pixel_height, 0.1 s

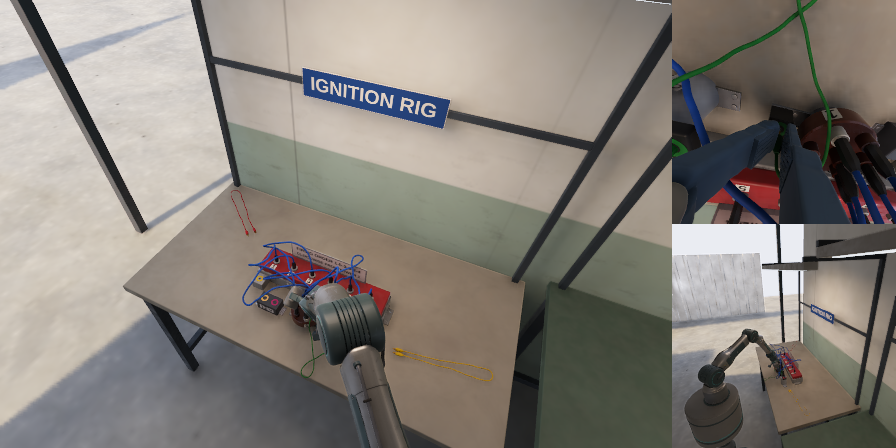R -21 1114 635, 7 94 33, -90 -8 42, 8. Base. Camera 1179, 1 71 70, 100 -2 0

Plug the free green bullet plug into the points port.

R324320060500500500492
